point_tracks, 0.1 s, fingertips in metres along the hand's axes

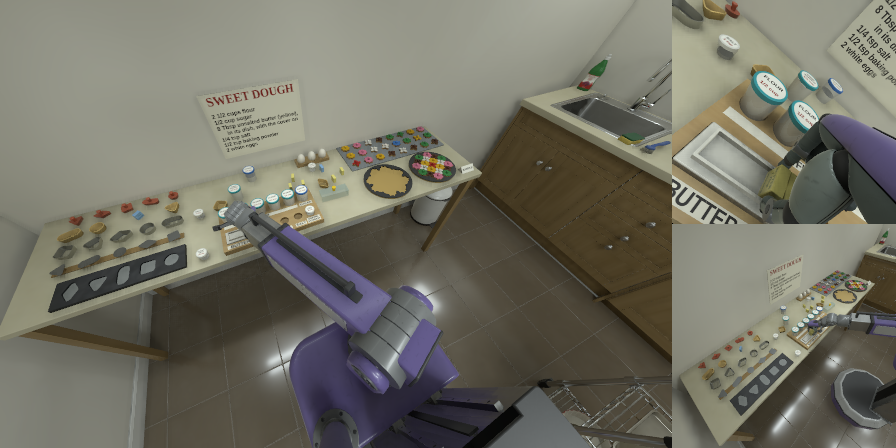R -365 10 929, 0 60 80, -38 -74 56, 13, tips 16 22 123, 15 67 123, 7 33 73, -8 29 66, -18 31 58. Base. Camera 811, 0 -60 -80
0: (236.8, 206.4, 0.833)
1: (247.7, 228.5, 0.920)
2: (246.3, 222.6, 0.938)
3 thumb: (0.016, 0.022, 0.123)
4 index: (0.015, 0.067, 0.123)
5 middle: (0.007, 0.033, 0.073)
6 ring: (-0.008, 0.029, 0.066)
7 little: (-0.018, 0.031, 0.058)
base: (0.000, 0.000, 0.000)

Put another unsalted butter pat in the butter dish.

0: (236.6, 206.2, 0.832)
1: (247.5, 228.4, 0.919)
2: (246.2, 222.3, 0.938)
3 thumb: (0.016, 0.021, 0.123)
4 index: (0.014, 0.068, 0.123)
5 middle: (0.007, 0.032, 0.073)
6 ring: (-0.008, 0.029, 0.065)
7 little: (-0.016, 0.031, 0.058)
